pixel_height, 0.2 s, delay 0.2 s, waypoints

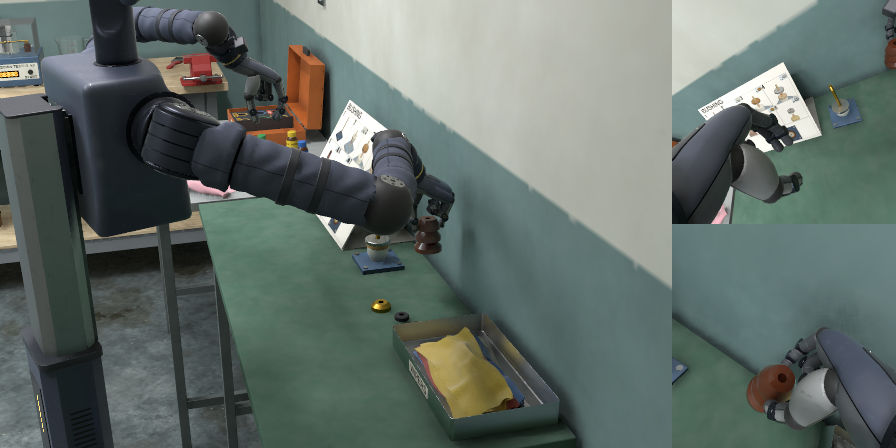R 178 675 1663, -5 99 14, 94 0 35, 28, tips 16 18 124, 16 76 126, 7 45 63, -10 43 56, -22 41 51. L -163 480 1829, 2 100 -4, -86 0 -52, 33, tips 16 -22 125, 24 -71 126, 6 -71 126, -10 -40 66, -22 -39 59. Base. Camera 843, -1 37 93, 100 2 0

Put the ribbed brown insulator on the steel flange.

R410187231508478504485t502522495i502479496m500499501r500499500l501499501 L265115363500500500501t500500500i500499500m500500500r500499499l500500500 B500500500
